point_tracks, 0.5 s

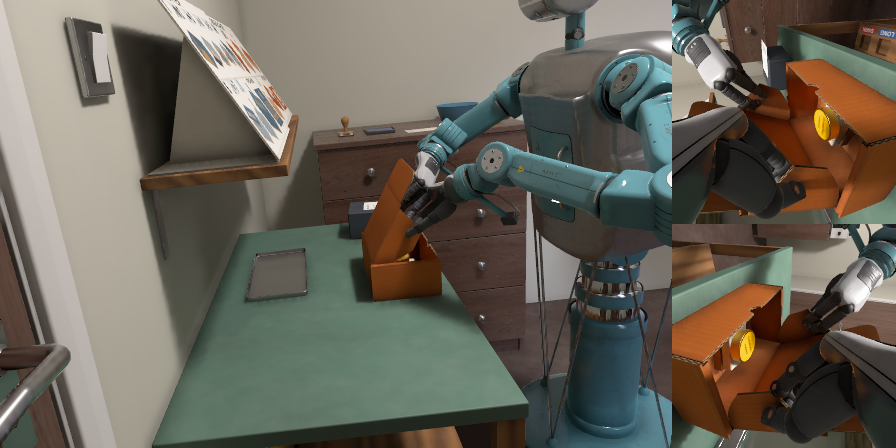R 135 -39 1173, -72 67 18, 0 26 -97, 0, tips 16 30 124, 24 43 123, 4 44 124. L 143 10 1011, -72 68 15, 9 31 -95, 0, tips 16 -32 123, 18 -45 123, 4 -45 125. Base. Camera 1205, -9 -95 -28
0: (435.3, 169.3, 1.151)
1: (394.4, 204.8, 1.183)
2: (395.3, 206.9, 1.163)
3: (0.016, 0.030, 0.124)
4: (0.024, 0.043, 0.123)
5: (0.004, 0.044, 0.124)
10: (455.4, 185.6, 0.993)
11: (409.7, 229.7, 1.002)
12: (407.4, 226.4, 1.021)
13: (0.016, -0.032, 0.123)
14: (0.018, -0.045, 0.123)
15: (0.004, -0.045, 0.125)
base: (0.000, 0.000, 0.000)

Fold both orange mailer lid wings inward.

0: (448.9, 191.6, 1.170)
1: (400.4, 215.1, 1.193)
2: (401.6, 217.2, 1.174)
3: (0.018, 0.048, 0.118)
4: (0.020, 0.035, 0.119)
5: (0.005, 0.041, 0.122)
10: (471.2, 212.0, 1.006)
11: (417.0, 242.8, 1.006)
12: (414.6, 239.2, 1.025)
13: (0.018, -0.048, 0.118)
14: (0.019, -0.036, 0.119)
15: (0.004, -0.041, 0.123)
